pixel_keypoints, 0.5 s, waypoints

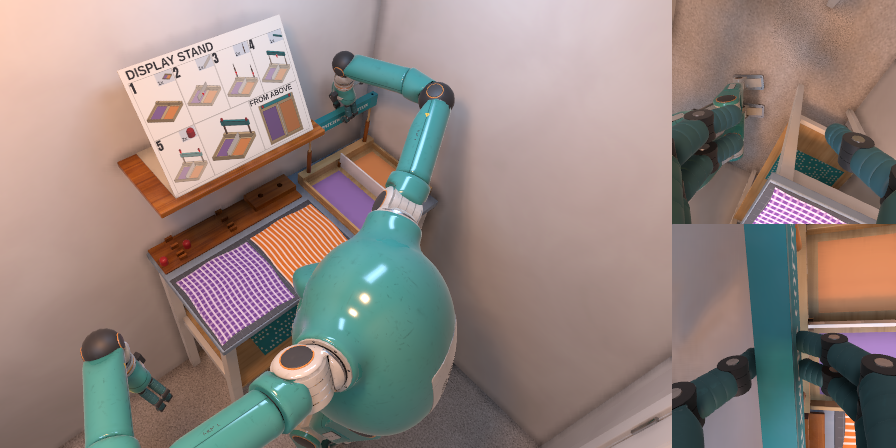R 22 -365 1625, -1 39 92, 65 70 -29, 19, tips 0 -21 144, 12 15 146, -12 16 146. L -418 380 1097, 7 64 77, -90 -30 32, 60, tips 0 39 146, 12 -38 146, -12 -38 146. Base. Camera 1270, 8 -63 -77

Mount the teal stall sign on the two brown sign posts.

R506305505502334504506341507t500524489i500477489m500479491 L292720500298741501328764499t500500500i500500500m500500500 B500500500
